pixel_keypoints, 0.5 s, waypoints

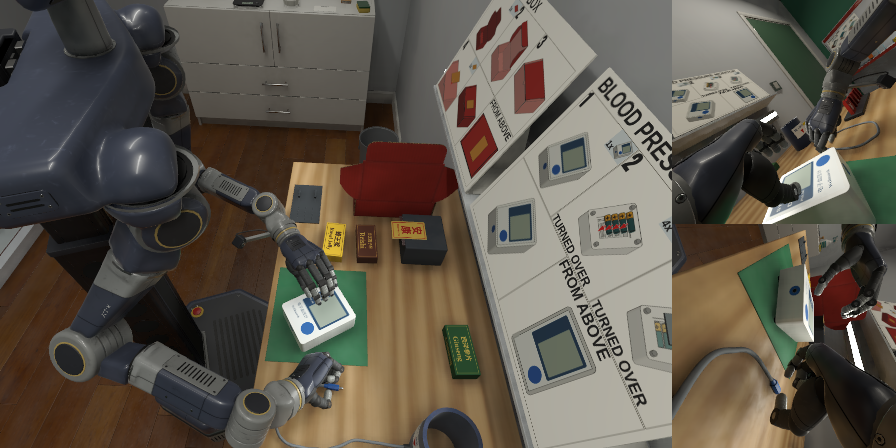R -4 340 773, 61 56 56, 13 -77 62, 14, tips 17 27 106, 18 67 108, 6 43 74, -10 40 66, -22 39 60. L -50 158 817, 38 91 17, -42 1 91, 54, tips 15 -12 124, 21 -81 126, 4 -82 125, -12 -82 122, -27 -84 109. Base. Camera 1606, 3 -65 -76

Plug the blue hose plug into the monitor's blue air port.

R460714520496757515498728520t500500500i499500500m500500500r500500500l500500500 L456532500470600504484608496t500500500i500500500m500500500r500500500l500500500 B500500500
